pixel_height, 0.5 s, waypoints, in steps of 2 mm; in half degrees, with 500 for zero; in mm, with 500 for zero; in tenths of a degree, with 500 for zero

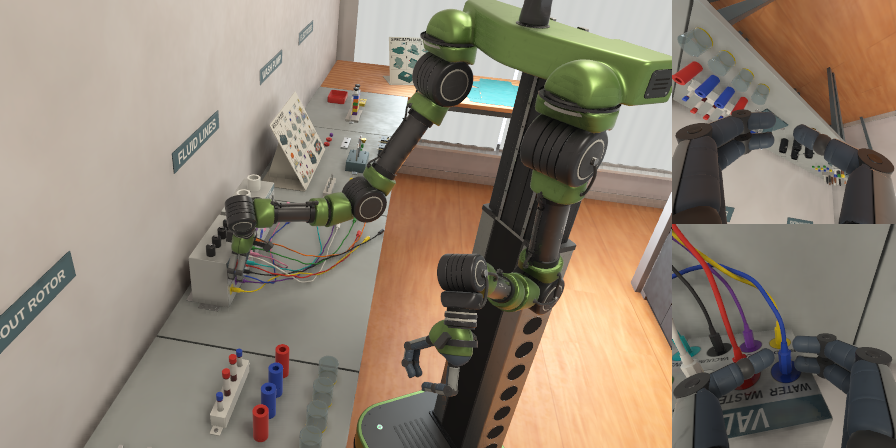R -211 943 1205, -11 99 -12, -12 -14 -98, 18, tips 0 -18 129, 12 17 131, -12 17 130. L 213 807 723, -46 88 -12, 51 15 -84, 17, tips 0 18 129, 12 -16 130, -12 -16 130. Base. Camera 1895, 4 53 85, 100 -7 0

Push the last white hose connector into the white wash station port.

R259253498494489519524t500485500i500515500m500514500 L416382544500500500501t500500500i500500500m500500500 B500500500
